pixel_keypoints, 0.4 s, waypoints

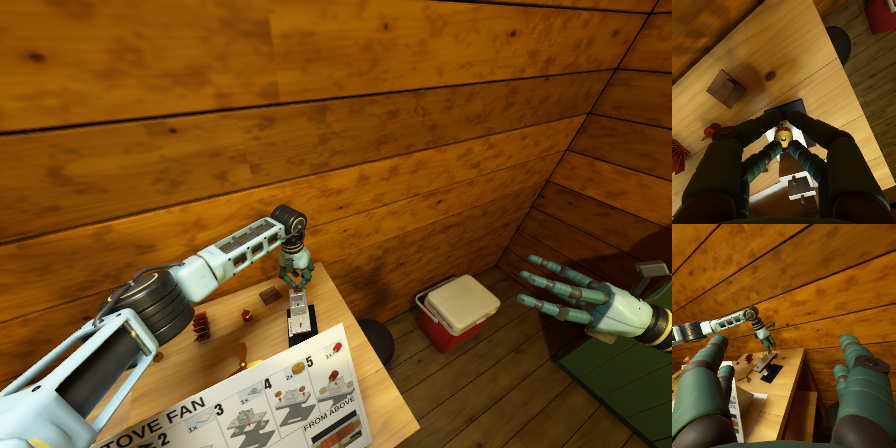R 353 98 429, -76 -35 55, 62 -14 77, 112, tips 19 -66 131, 19 66 131, -19 66 131, -19 -66 131. L -113 165 715, 1 78 63, 99 9 -12, 6, tips 19 11 132, 19 -11 131, -19 -9 131, -19 12 132. Base. Camera 713, 0 -78 -62

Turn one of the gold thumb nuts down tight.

R788635501694599501693564500 L450541492460578510451589475t500500500i500500500m500499500r500500500 B500500500
